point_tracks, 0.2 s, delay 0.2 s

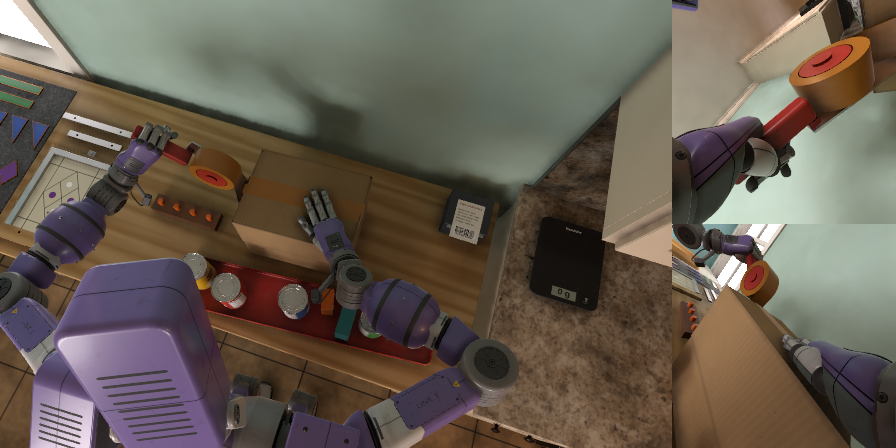R -26 26 1088, -6 -5 100, -36 -93 -6, 30, tips 55 104 74, 27 144 96, 4 153 102, -18 145 97. L -395 -233 1029, 33 -90 30, -63 3 78, 0, tips 39 -73 94, 20 -39 109, 5 -33 73, -8 -28 74. Base. Camera 1219, 1 -34 -94
0: (326.0, 237.5, 0.969)
1: (327.9, 243.0, 1.090)
2: (320.7, 224.1, 1.087)
3: (0.055, 0.104, 0.074)
4: (0.027, 0.144, 0.096)
5: (0.004, 0.153, 0.102)
6: (-0.018, 0.145, 0.097)
10: (140.2, 166.5, 0.993)
11: (162.7, 122.8, 1.036)
12: (165.6, 121.0, 1.021)
13: (0.039, -0.073, 0.094)
14: (0.020, -0.039, 0.109)
15: (0.005, -0.033, 0.073)
16: (-0.008, -0.028, 0.074)
base: (0.000, 0.000, 0.000)

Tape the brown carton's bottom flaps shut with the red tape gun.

0: (326.9, 234.7, 0.969)
1: (329.6, 242.2, 1.089)
2: (322.2, 223.3, 1.088)
3: (0.059, 0.101, 0.078)
4: (0.026, 0.139, 0.101)
5: (0.005, 0.151, 0.105)
6: (-0.017, 0.144, 0.097)
10: (123.6, 148.0, 0.917)
11: (148.3, 101.9, 0.962)
12: (153.3, 101.0, 0.949)
13: (0.042, -0.093, 0.068)
14: (0.019, -0.034, 0.106)
15: (0.005, -0.033, 0.071)
16: (-0.008, -0.024, 0.068)
